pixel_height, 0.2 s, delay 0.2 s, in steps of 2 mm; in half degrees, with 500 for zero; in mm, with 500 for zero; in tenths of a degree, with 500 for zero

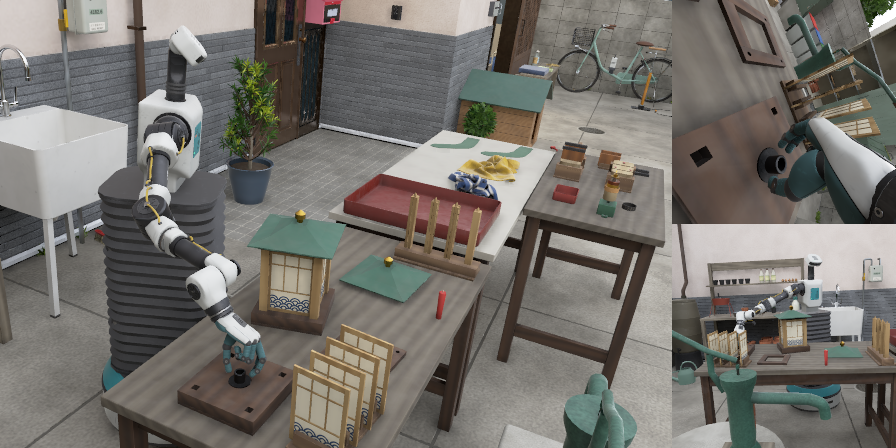R -152 946 1237, -4 94 -33, 99 0 -10, 44, tips 15 17 125, 23 76 126, 6 76 126, -9 40 66, -21 39 59. Base. Camera 1758, 3 40 91, 100 -8 0

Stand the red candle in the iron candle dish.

R256347435500502498501t500500500i500500500m500500500r500499499l499500500 B500500500
